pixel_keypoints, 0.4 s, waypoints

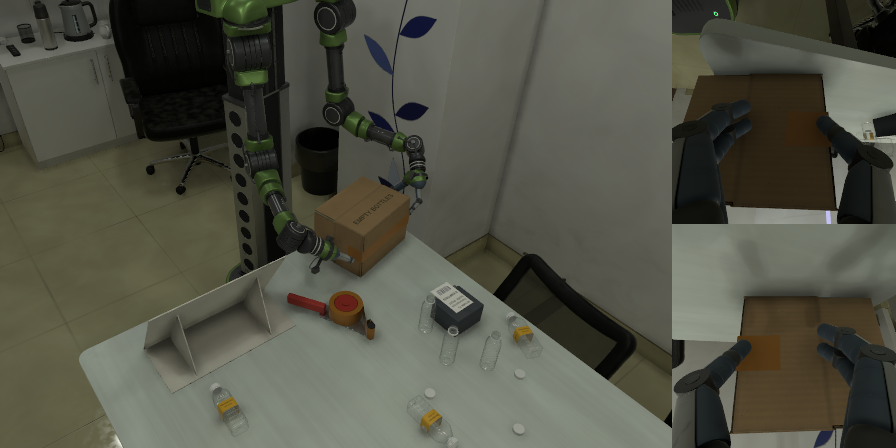R 13 105 1934, 40 20 89, -83 -32 45, 73, tips 0 -46 145, 12 44 147, -12 44 146. L 242 -68 2159, -48 88 2, 72 41 -56, 73, tips 0 46 146, 12 -44 147, -12 -44 147. Base. Camera 2131, 2 -78 -62

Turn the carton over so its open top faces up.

R475533520513540492494550508t500500500i500500500m500501500 L566428516570469496557474503t500500499i500500500m500501500 B500500500
